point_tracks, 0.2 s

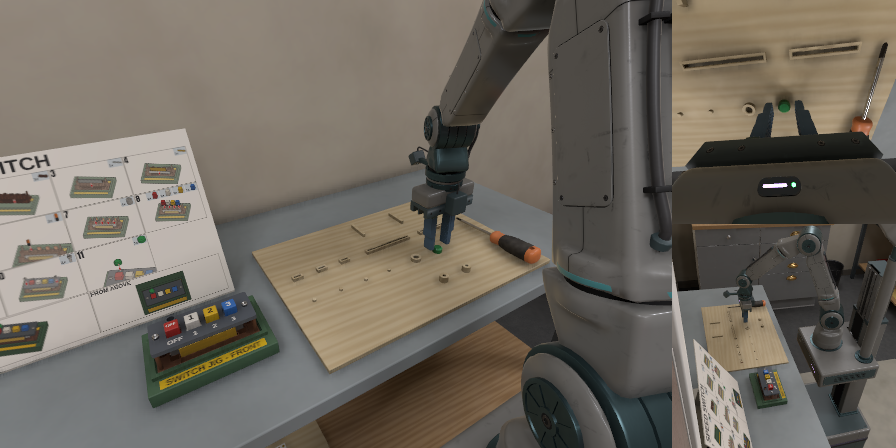R 201 32 708, 4 87 50, 87 -27 40, 31. Camera 1270, -4 -87 -49
0: (442.8, 183.0, 0.648)
1: (426.5, 242.7, 0.698)
2: (445.9, 235.3, 0.718)

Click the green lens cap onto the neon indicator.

0: (442.4, 188.4, 0.653)
1: (426.2, 247.4, 0.703)
2: (445.5, 239.8, 0.723)
